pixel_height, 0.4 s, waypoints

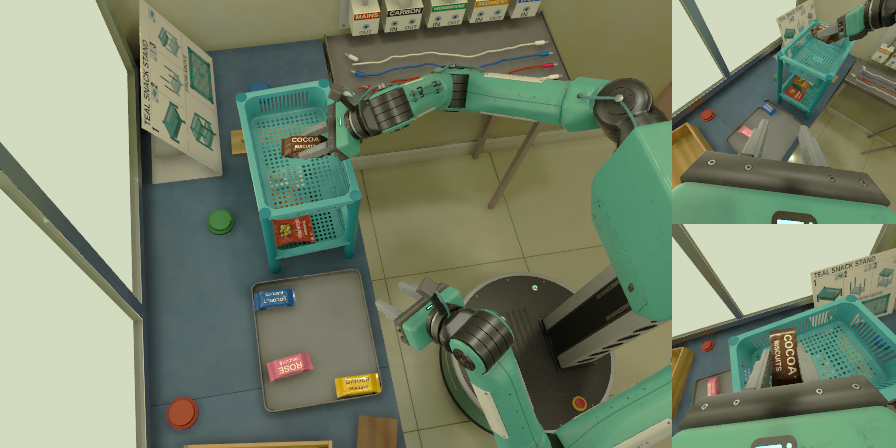R -33 1037 676, -79 61 -1, -1 0 100, 35. L 130 989 330, -52 66 54, 77 9 64, 45. Base. Camera 1433, 3 90 43, 100 -3 0

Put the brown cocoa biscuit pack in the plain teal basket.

R291106403499501499499 L393296444 B500500500
